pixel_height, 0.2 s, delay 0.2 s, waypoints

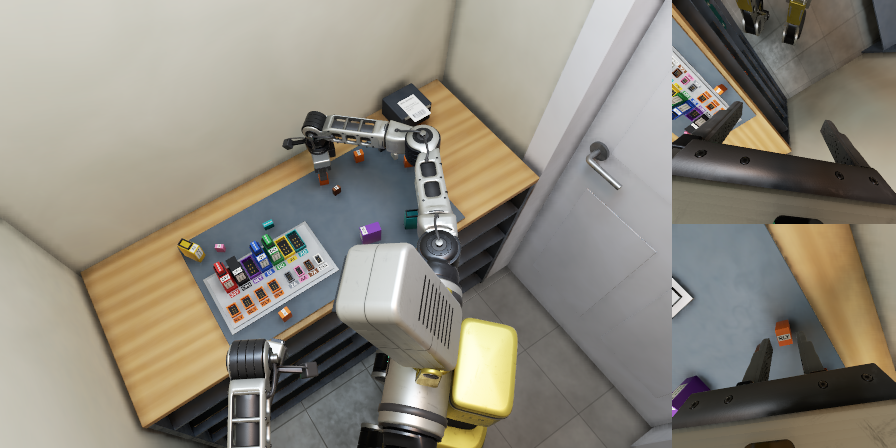R -121 1225 851, 0 100 0, -20 0 98, 35. L -183 972 181, 0 100 0, -24 0 -97, 110. Base. Camera 1301, -6 88 48, 100 6 0

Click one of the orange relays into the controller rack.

R322175050500501500500 L273384328 B499500500
